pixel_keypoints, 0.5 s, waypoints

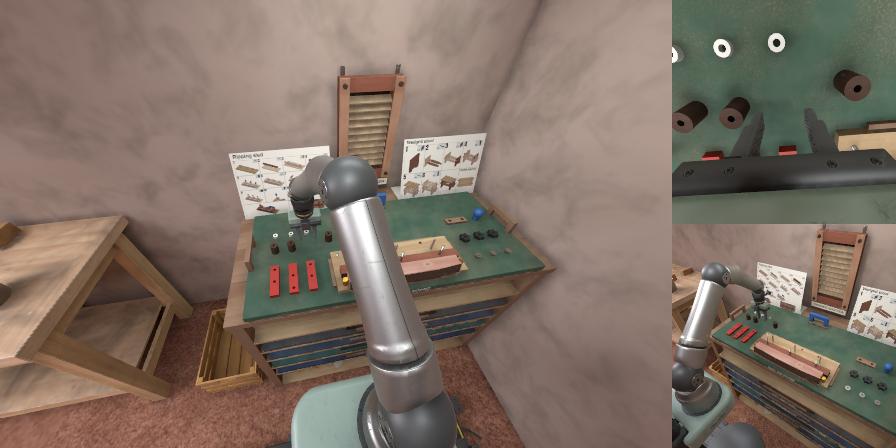R -111 49 866, 0 72 69, 98 -13 13, 46. Base. Camera 718, 0 -72 -69

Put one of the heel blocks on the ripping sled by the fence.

R487464504 B500500500
